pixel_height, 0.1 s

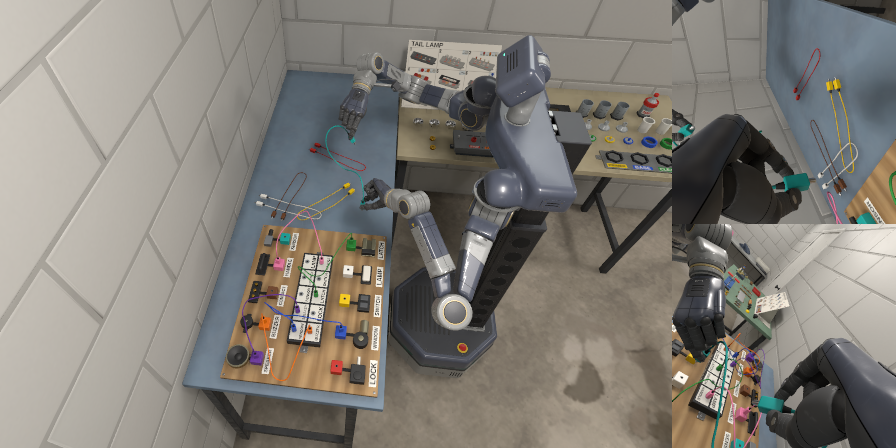R 49 902 1064, -25 89 -37, -19 -42 -89, 2, tips 16 34 124, 16 58 125, 7 45 62, -10 43 56, -22 41 51. L 89 1035 890, -73 67 12, -17 -1 -99, 3, tips 15 -33 124, 16 -56 126, 7 -45 63, -10 -43 56, -22 -41 51. Base. Camera 1289, 0 79 61, 100 0 0

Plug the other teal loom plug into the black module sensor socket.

R345149335520489514498t502517494i503483493m500500500r500500500l501499501 L362205253500498500497t501486495i502514495m500500500r500500500l501501501 B500500500
